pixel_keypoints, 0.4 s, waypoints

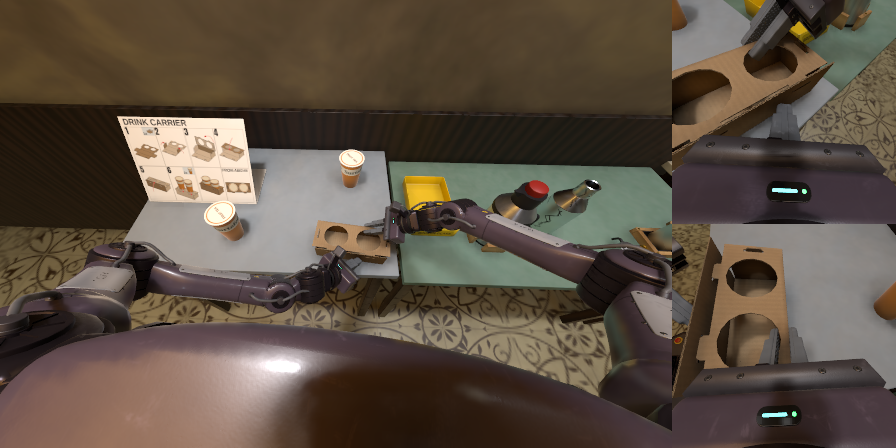R 108 17 759, -74 16 66, 15 -91 39, 14. L 64 119 713, 61 -14 78, 66 63 -40, 0. Base. Camera 709, 0 -54 -84

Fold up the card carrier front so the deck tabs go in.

R564500501530514502531504497 L489595474518578475510568480 B500500500
